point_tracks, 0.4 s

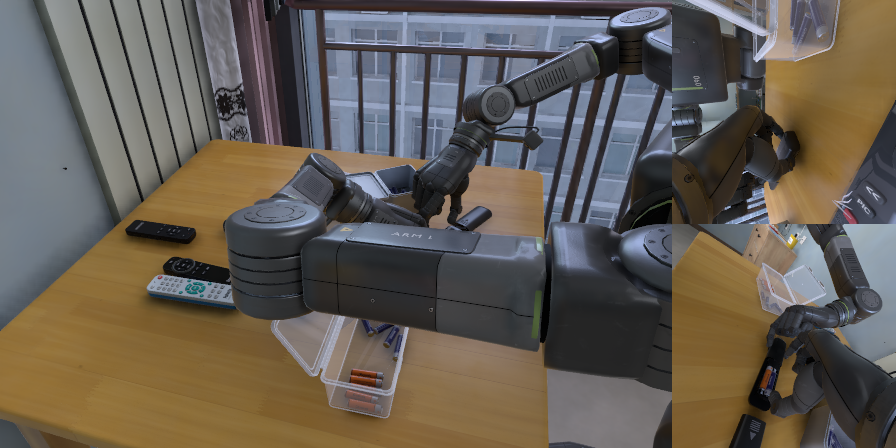R 180 4 906, -10 89 45, -72 25 -65, 41, tips 15 8 117, 15 86 118, 6 44 74, -10 40 66, -21 39 59. L 133 58 878, 50 34 79, -69 -39 61, 17, tips 12 -25 124, 14 -69 125, 7 -45 62, -10 -43 55, -22 -42 51. Base. Camera 573, -5 -82 -58
0: (451.3, 160.4, 0.852)
1: (447.8, 220.7, 0.926)
2: (427.1, 229.6, 0.886)
3: (0.015, 0.008, 0.117)
4: (0.015, 0.086, 0.118)
5: (0.006, 0.044, 0.074)
6: (-0.010, 0.040, 0.066)
7: (-0.021, 0.039, 0.059)
10: (382.9, 234.3, 0.783)
11: (404.9, 252.7, 0.890)
12: (422.1, 262.1, 0.867)
13: (0.012, -0.025, 0.124)
14: (0.014, -0.069, 0.125)
15: (0.007, -0.045, 0.062)
16: (-0.010, -0.043, 0.055)
17: (-0.022, -0.042, 0.051)
base: (0.000, 0.000, 0.000)

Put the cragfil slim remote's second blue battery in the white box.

0: (450.9, 164.5, 0.856)
1: (447.3, 224.3, 0.930)
2: (426.7, 233.3, 0.890)
4: (0.015, 0.085, 0.118)
6: (-0.010, 0.041, 0.065)
10: (384.9, 236.5, 0.788)
11: (409.9, 256.5, 0.890)
12: (420.2, 262.2, 0.876)
13: (0.019, -0.064, 0.107)
14: (0.022, -0.029, 0.106)
15: (0.007, -0.044, 0.063)
